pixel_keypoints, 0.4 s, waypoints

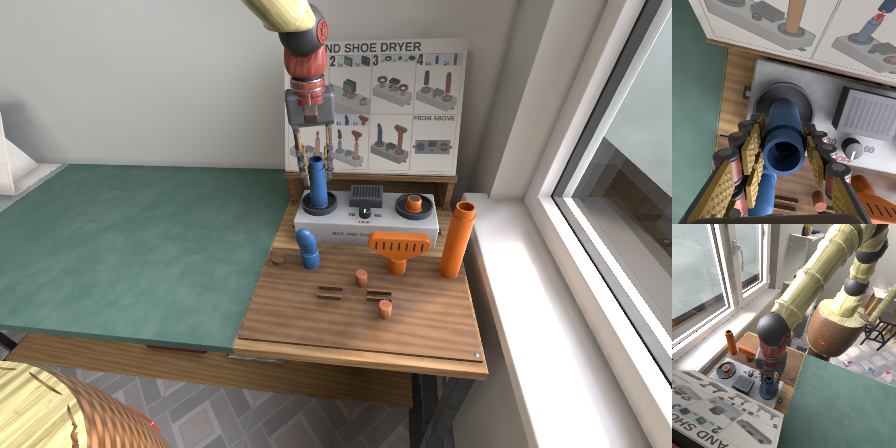R -44 -117 719, 5 76 65, 99 -12 7, 38. Base. Camera 517, -5 -75 -66

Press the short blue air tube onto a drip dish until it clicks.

R475351507469428507490425505 B501500500
